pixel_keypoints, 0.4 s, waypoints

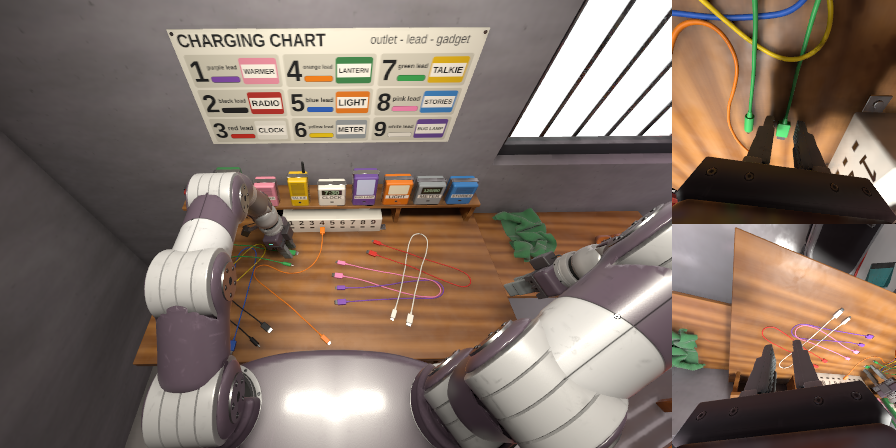R 417 143 639, -21 40 89, -87 34 -35, 26. L -156 88 924, 26 62 74, 16 -78 60, 29. Base. Head 0 52. Camera 1619, 0 -61 -79

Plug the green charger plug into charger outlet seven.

R728573499685585499672597500 L437507505453536495452543514 B500500500
